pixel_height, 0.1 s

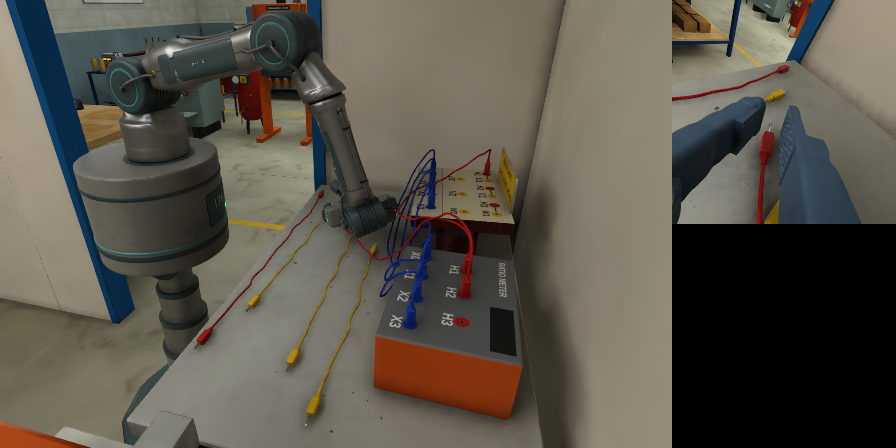R 3 481 1027, -21 33 92, 95 -14 27, 20. Base. Camera 532, -1 46 89, 100 2 0

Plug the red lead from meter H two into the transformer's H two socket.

R339208047499500500500 B500500500
